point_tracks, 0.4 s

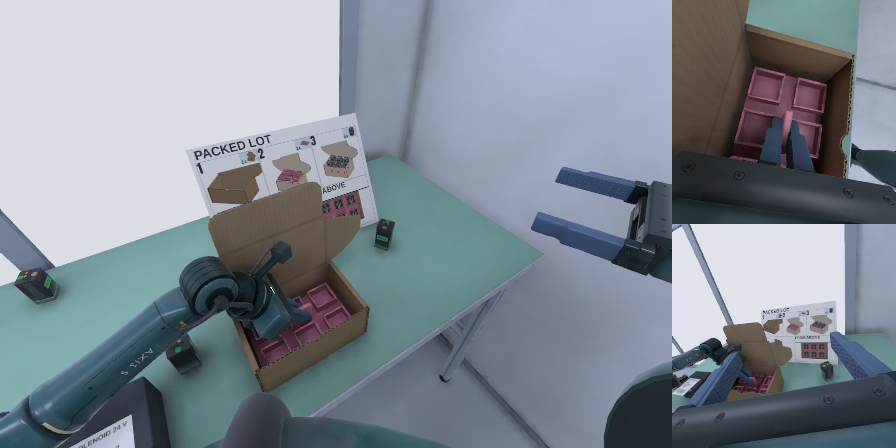R 265 -30 357, -76 -38 52, 64 -51 57, 110. L -65 166 558, 49 41 77, 53 56 -64, 7. Base. Camera 571, 0 -75 -67
0: (699.0, 238.1, 0.294)
1: (544.2, 226.0, 0.320)
2: (568.8, 174.5, 0.394)
10: (255.2, 298.4, 0.466)
11: (303.6, 317.8, 0.550)
12: (296.8, 306.8, 0.567)
base: (0.000, 0.000, 0.000)

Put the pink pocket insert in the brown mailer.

10: (257.0, 306.6, 0.480)
11: (303.1, 322.7, 0.566)
12: (298.2, 314.6, 0.579)
